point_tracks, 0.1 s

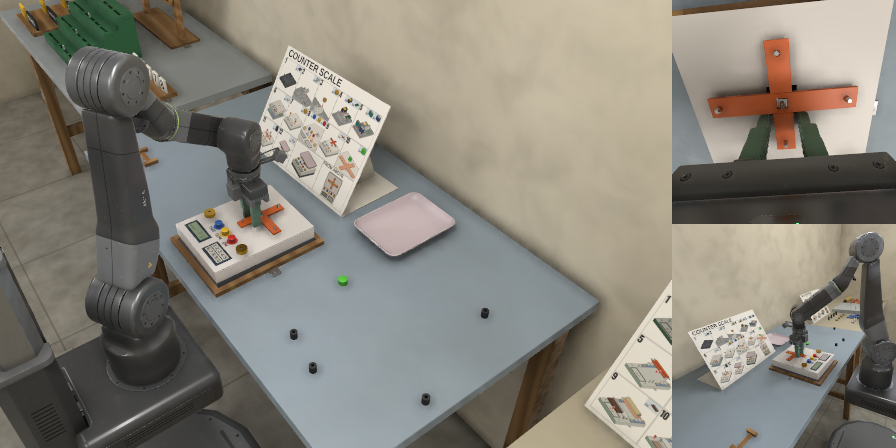R -198 -16 1522, 2 75 66, 58 53 -62, 31. Base. Camera 1050, -1 -76 -65
0: (245.3, 175.3, 1.443)
1: (245.5, 210.5, 1.538)
2: (256.3, 221.8, 1.506)
base: (0.000, 0.000, 0.000)

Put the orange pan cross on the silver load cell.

0: (245.0, 175.1, 1.442)
1: (244.8, 209.8, 1.539)
2: (256.7, 222.2, 1.504)
